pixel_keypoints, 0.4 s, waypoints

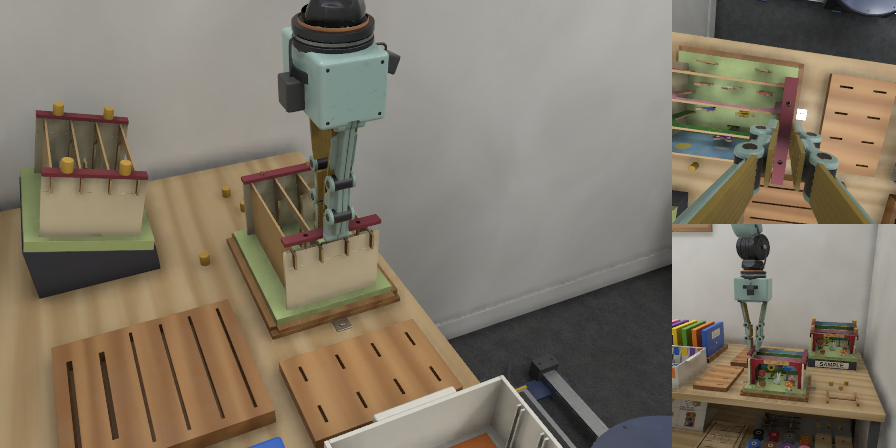R -5 -8 812, -1 81 59, 40 54 -74, 15. Base. Camera 639, 1 -81 -59

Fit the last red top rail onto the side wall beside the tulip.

R495379506493492499498505513 B500500500
